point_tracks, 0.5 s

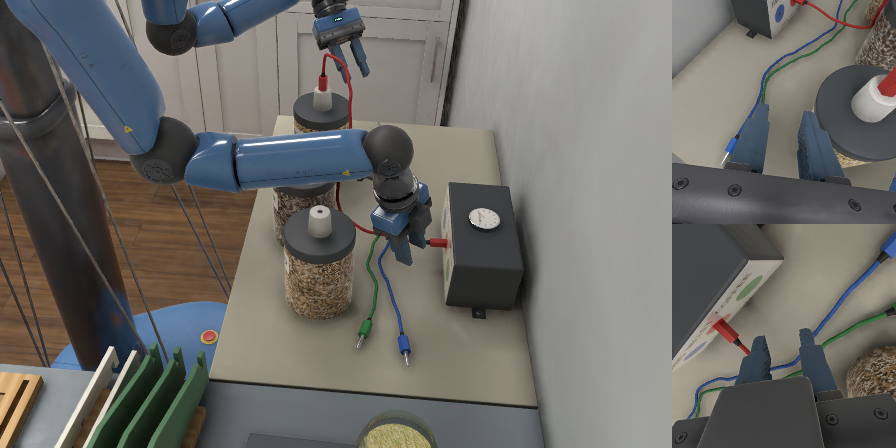R 125 41 1120, 23 65 72, -61 68 -42, 30. L 40 -307 1361, 36 93 -4, -92 35 -17, 30. Base. Camera 1728, 3 -74 -67
0: (398.0, 199.1, 1.033)
1: (417.9, 237.3, 1.130)
2: (401.0, 258.2, 1.109)
10: (333.2, 17.7, 1.366)
11: (343.2, 75.7, 1.357)
12: (365.6, 68.2, 1.365)
base: (0.000, 0.000, 0.000)

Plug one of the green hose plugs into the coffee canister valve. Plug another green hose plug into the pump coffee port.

0: (406.7, 210.4, 1.016)
1: (432.9, 255.7, 1.102)
2: (398.0, 275.7, 1.084)
10: (353.0, 26.0, 1.365)
11: (361.5, 86.4, 1.393)
12: (381.6, 78.9, 1.398)
